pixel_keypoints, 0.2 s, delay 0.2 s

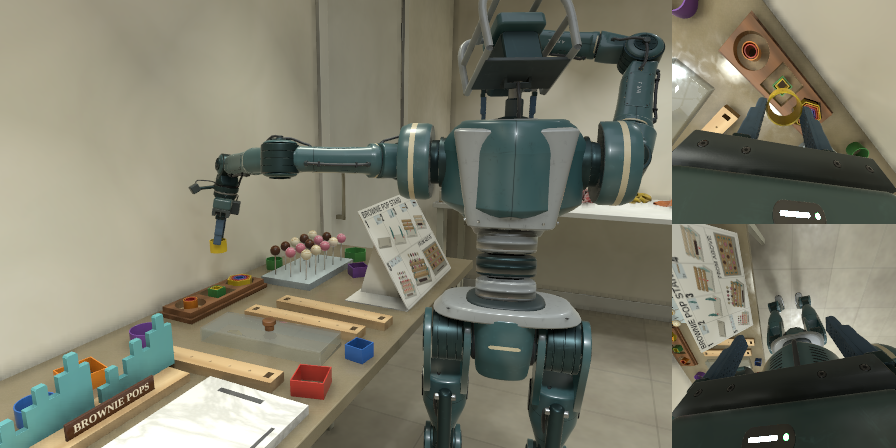R 458 -277 1360, 1 98 21, 96 4 -27, 110. L -333 40 1439, -18 97 18, -10 -21 97, 47. Base. Camera 527, -2 -98 -21

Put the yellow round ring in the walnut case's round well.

R671275500644345500694344500 L365481453361540453356550456 B500500500
